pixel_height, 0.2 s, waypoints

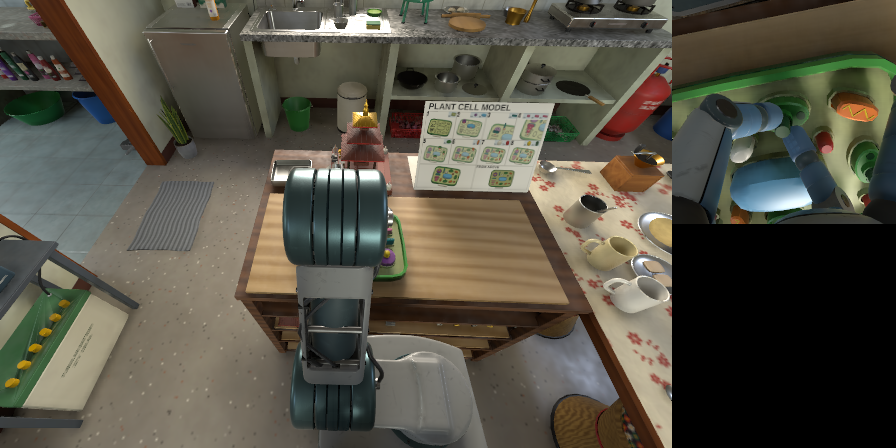R 6 672 380, 0 100 0, -54 0 84, 8, tips 0 -15 158, 112 0 148, 0 12 158, -116 0 145. Base. Camera 742, 0 80 60, 100 0 0

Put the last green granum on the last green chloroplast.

R337257078500500500545t500477499i509500493m500525499r494500495 B500500500
